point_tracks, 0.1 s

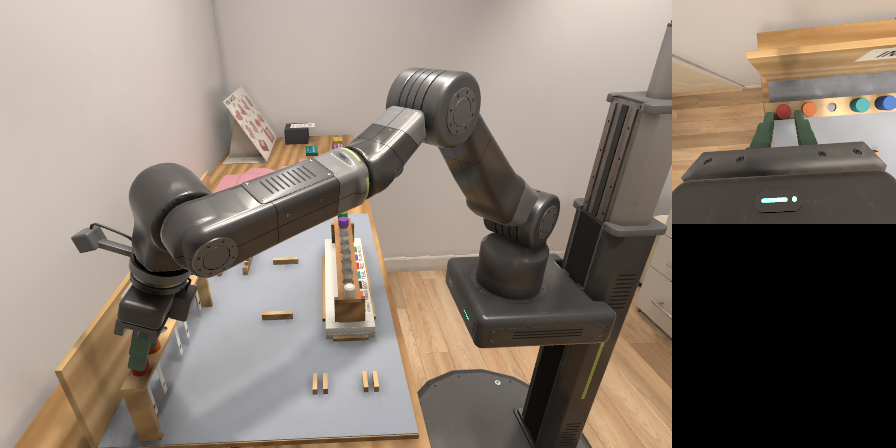R -255 167 538, -35 84 42, -3 -46 89, 29. Base. Camera 539, -3 -89 -46
0: (157.8, 277.8, 0.488)
1: (135.4, 362.6, 0.516)
2: (150.0, 335.3, 0.560)
base: (0.000, 0.000, 0.000)

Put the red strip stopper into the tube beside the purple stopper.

0: (155.4, 288.6, 0.494)
1: (133.5, 371.8, 0.522)
2: (148.1, 344.1, 0.566)
